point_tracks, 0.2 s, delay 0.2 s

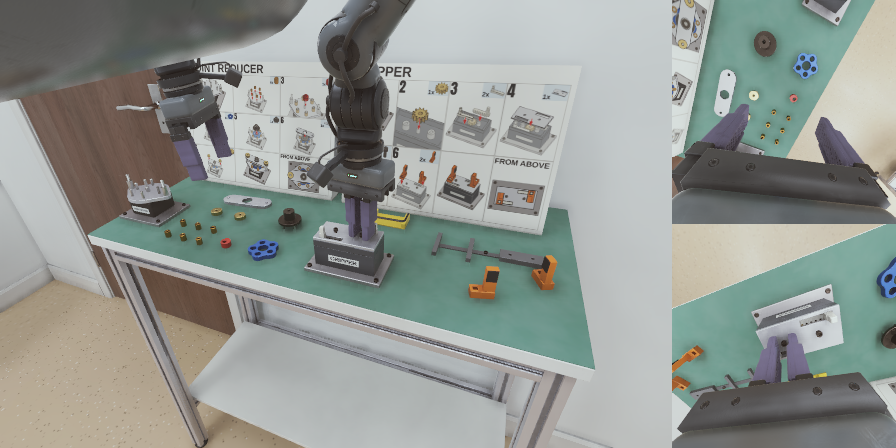R 43 9 622, 5 85 53, -85 -24 47, 14. L -228 -115 681, 18 84 50, -16 53 -83, 94. Base. Camera 415, -5 -85 -52
0: (359.4, 160.9, 0.559)
1: (369.9, 230.6, 0.614)
2: (351.8, 225.7, 0.630)
10: (184.8, 93.5, 0.620)
11: (195.4, 173.4, 0.633)
12: (223.0, 148.9, 0.728)
base: (0.000, 0.000, 0.000)

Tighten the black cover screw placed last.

0: (359.3, 162.8, 0.561)
1: (365.9, 231.1, 0.619)
2: (355.3, 228.1, 0.629)
10: (184.9, 93.4, 0.620)
11: (195.6, 173.3, 0.633)
12: (223.1, 148.8, 0.728)
